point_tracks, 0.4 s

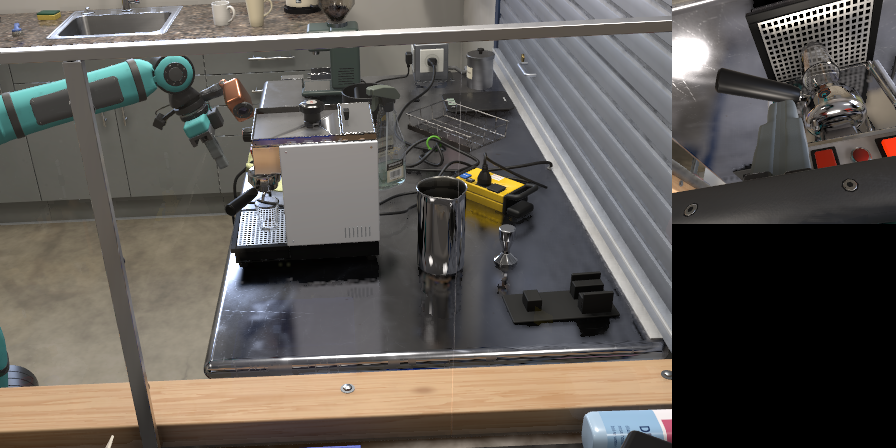R -247 -134 1774, 40 80 45, -4 -48 88, 0. Base. Camera 959, -5 -88 -47
0: (194.5, 113.5, 1.721)
1: (220.7, 162.9, 1.766)
2: (221.5, 159.1, 1.783)
base: (0.000, 0.000, 0.000)

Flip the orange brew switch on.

0: (214.1, 99.1, 1.733)
1: (241.8, 147.5, 1.777)
2: (242.4, 143.9, 1.795)
